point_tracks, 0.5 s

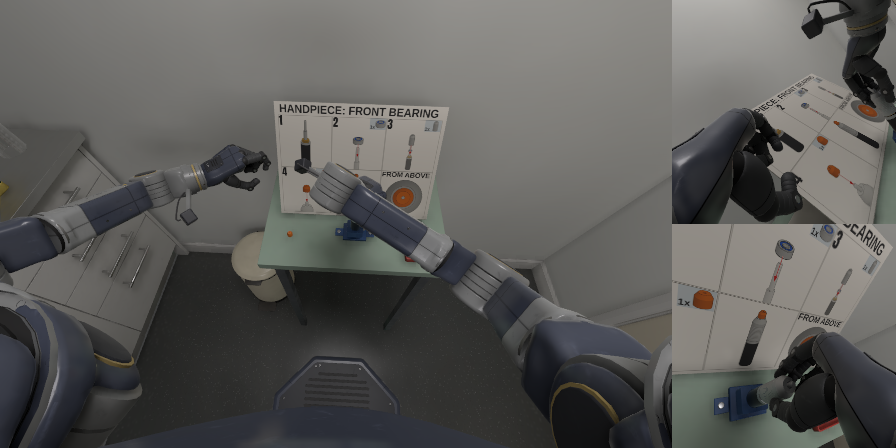R 53 -36 698, -2 52 85, 61 -67 42, 19, tips 13 29 124, 21 64 126, 4 62 124, -12 58 122, -27 60 109. L -176 -121 696, 62 7 78, -62 66 43, 16, tips 17 -25 107, 17 -69 108, 6 -44 74, -10 -40 66, -21 -39 60. Base. Head 3 58. Camera 692, 0 -52 -85
0: (361.1, 176.3, 0.596)
1: (351.9, 213.7, 0.690)
2: (361.1, 203.5, 0.706)
3: (0.013, 0.029, 0.124)
4: (0.021, 0.064, 0.126)
5: (0.004, 0.062, 0.124)
6: (-0.012, 0.058, 0.122)
7: (-0.027, 0.060, 0.109)
10: (217.2, 162.1, 0.602)
11: (259.7, 179.2, 0.704)
12: (267.1, 168.5, 0.688)
13: (0.017, -0.025, 0.107)
14: (0.017, -0.069, 0.108)
15: (0.006, -0.044, 0.074)
16: (-0.010, -0.040, 0.066)
17: (-0.021, -0.039, 0.060)
base: (0.000, 0.000, 0.000)
head: (0.048, 1.018)

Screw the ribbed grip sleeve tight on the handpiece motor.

0: (359.8, 176.1, 0.597)
1: (348.7, 212.4, 0.693)
2: (363.5, 204.3, 0.705)
3: (0.014, 0.025, 0.124)
4: (0.021, 0.067, 0.126)
5: (0.004, 0.065, 0.125)
6: (-0.012, 0.062, 0.122)
7: (-0.027, 0.064, 0.109)
10: (217.1, 162.0, 0.603)
11: (259.6, 179.2, 0.704)
12: (267.1, 168.4, 0.689)
13: (0.018, -0.025, 0.107)
17: (-0.022, -0.040, 0.059)
